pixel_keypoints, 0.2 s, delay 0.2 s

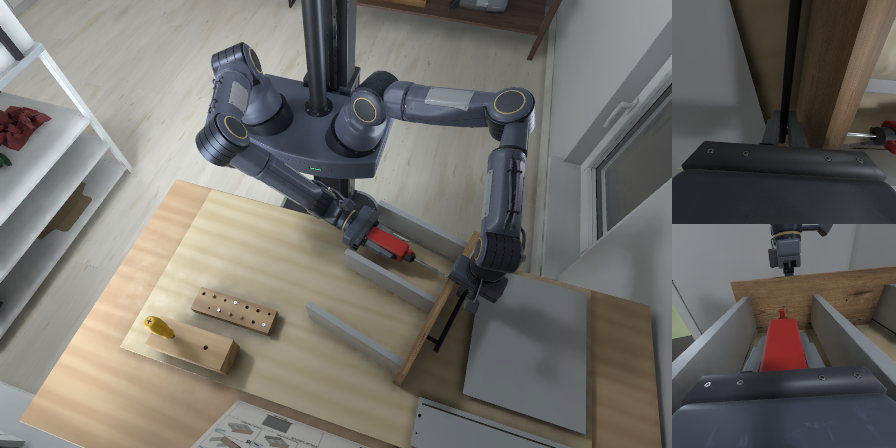R 145 60 1015, 83 52 -19, -55 72 -42, 42. L 308 167 936, 0 50 87, -84 -47 27, 11. Base. Camera 988, -2 -51 -86

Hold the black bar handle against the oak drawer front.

R517497499560522496551545500 L643573499623599498631605501 B500500500
